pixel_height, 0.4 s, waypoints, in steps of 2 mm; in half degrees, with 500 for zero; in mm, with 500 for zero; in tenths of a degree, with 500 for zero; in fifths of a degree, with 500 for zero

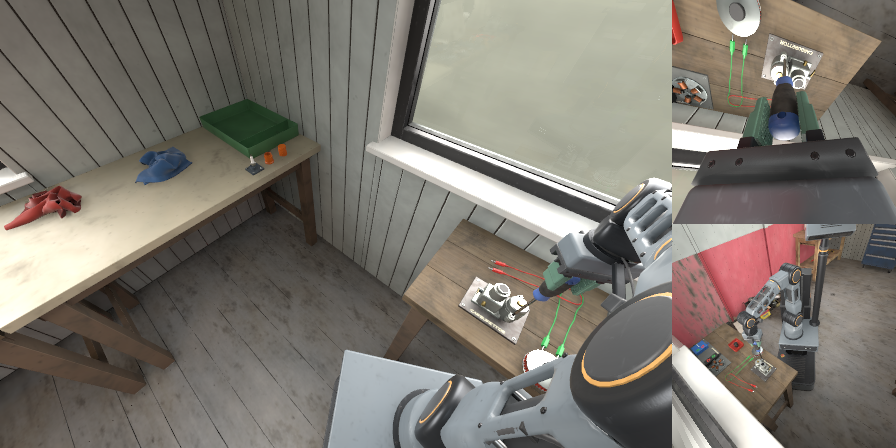R 431 429 230, 0 100 0, -97 0 25, 31. Base. Head 12 49. Camera 1476, 0 75 66, 100 0 0

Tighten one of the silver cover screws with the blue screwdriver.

R563279524500390499491 B500500500 E499500
